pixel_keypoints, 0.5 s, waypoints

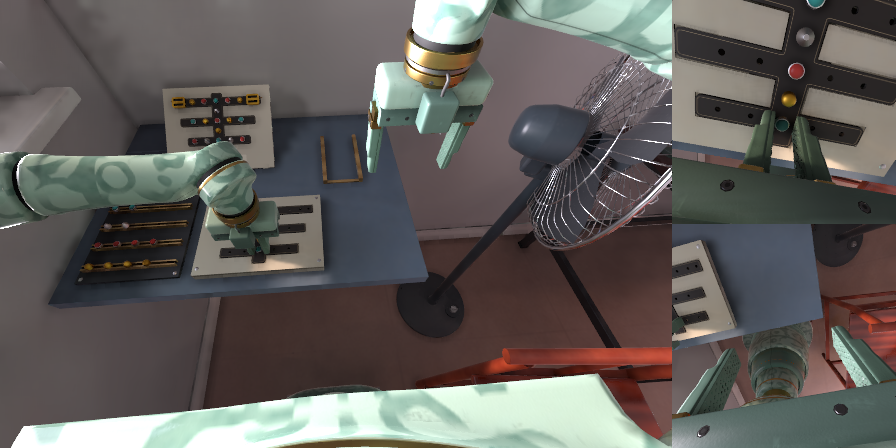R 100 -89 375, 0 56 83, 100 -6 4, 90. L -156 47 545, 1 55 84, 100 -7 3, 19. Base. Camera 505, 0 -55 -83

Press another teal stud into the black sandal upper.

R597271501 L401475478430528482411530482 B500500500
